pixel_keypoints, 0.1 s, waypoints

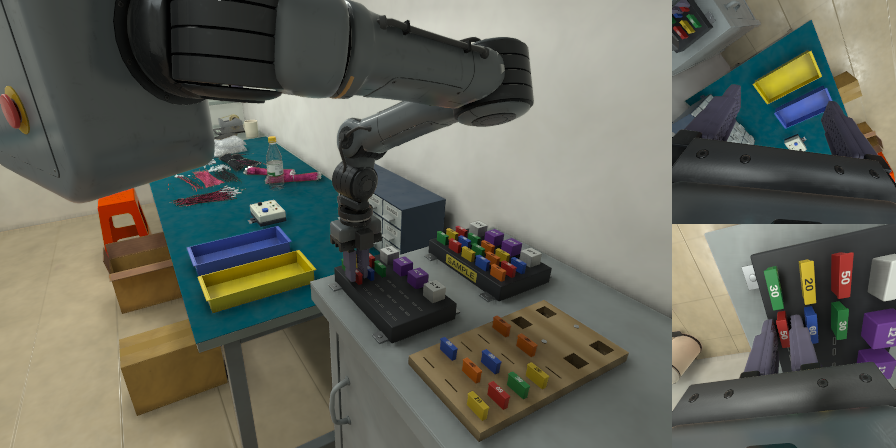R 44 103 906, 4 90 44, 89 -22 39, 18. L -248 -266 874, 3 90 44, -97 -7 23, 94. Base. Camera 550, -3 -90 -44

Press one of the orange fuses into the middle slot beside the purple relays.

R519488492512568494527561493 L370212500355307500405307500 B500500500
